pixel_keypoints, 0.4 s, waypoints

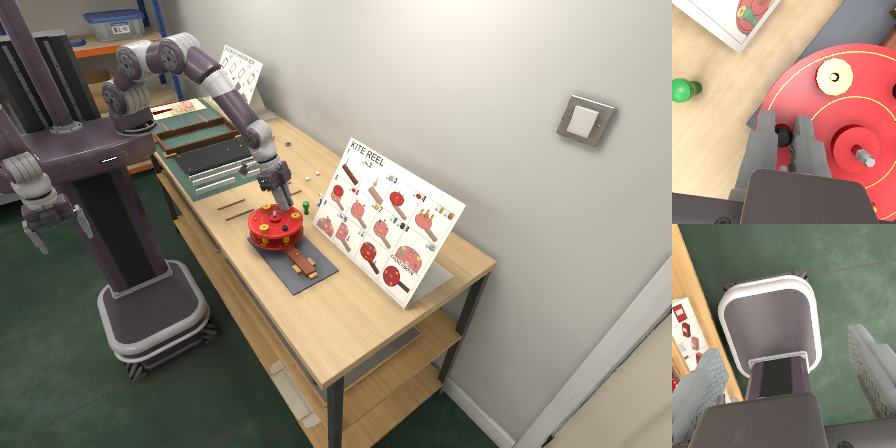R -719 43 974, -1 77 64, -80 37 -46, 94. L -150 -60 1101, 28 82 50, -42 57 -70, 15. Base. Camera 755, 0 -77 -64

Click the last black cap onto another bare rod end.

R210468500 L435418503448474508451469498 B500500500
